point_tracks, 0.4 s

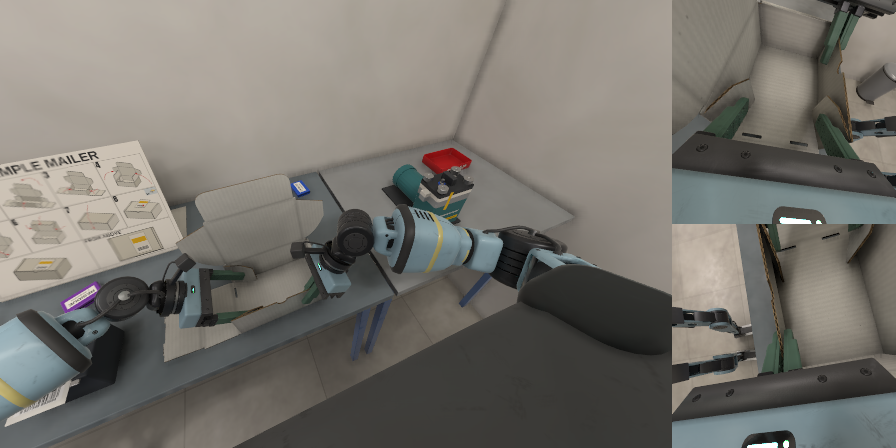R -68 168 540, -50 73 46, -41 -67 62, 3. L -218 164 544, 74 16 66, 42 66 -62, 94. Base. Camera 1333, 0 -69 -73
0: (331.2, 261.6, 0.485)
1: (307.4, 300.1, 0.533)
2: (304.1, 291.6, 0.547)
10: (180.9, 295.9, 0.465)
11: (245.7, 315.7, 0.509)
12: (237.5, 273.8, 0.580)
base: (0.000, 0.000, 0.000)

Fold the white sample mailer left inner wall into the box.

0: (331.2, 261.8, 0.485)
1: (307.0, 299.6, 0.534)
2: (304.2, 292.0, 0.547)
10: (129.7, 306.8, 0.421)
11: (201.9, 319.3, 0.487)
12: (200.1, 294.1, 0.525)
